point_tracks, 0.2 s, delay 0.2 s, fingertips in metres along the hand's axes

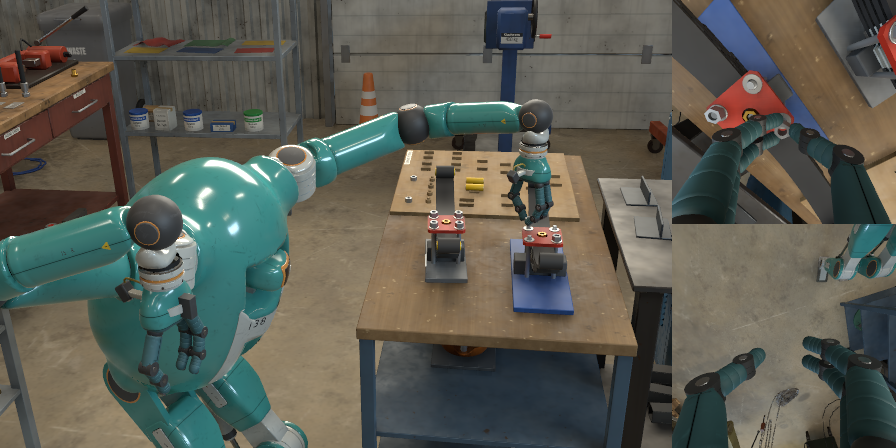R -227 211 1138, 3 91 41, 42 -39 82, 40, tips 0 -29 145, 12 28 146, -12 28 146. L 436 -18 1817, 3 91 42, -65 -30 70, 7, tips 0 13 145, 12 -9 147, -12 -12 146. Base. Camera 886, -4 -91 -41
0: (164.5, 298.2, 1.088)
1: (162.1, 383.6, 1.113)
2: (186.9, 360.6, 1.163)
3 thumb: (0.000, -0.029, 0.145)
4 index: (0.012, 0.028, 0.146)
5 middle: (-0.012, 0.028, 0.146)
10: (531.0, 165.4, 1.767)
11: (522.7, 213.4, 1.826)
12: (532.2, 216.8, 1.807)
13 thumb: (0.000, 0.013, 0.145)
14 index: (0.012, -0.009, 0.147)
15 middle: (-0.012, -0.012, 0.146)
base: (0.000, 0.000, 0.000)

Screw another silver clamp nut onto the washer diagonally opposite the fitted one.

0: (164.5, 298.2, 1.088)
1: (162.0, 383.7, 1.113)
2: (187.0, 360.5, 1.163)
5 middle: (-0.012, 0.027, 0.146)
10: (530.8, 168.5, 1.770)
11: (523.6, 216.8, 1.827)
12: (530.8, 219.4, 1.813)
13 thumb: (0.000, 0.005, 0.142)
14 index: (0.012, -0.003, 0.145)
15 middle: (-0.012, -0.004, 0.143)
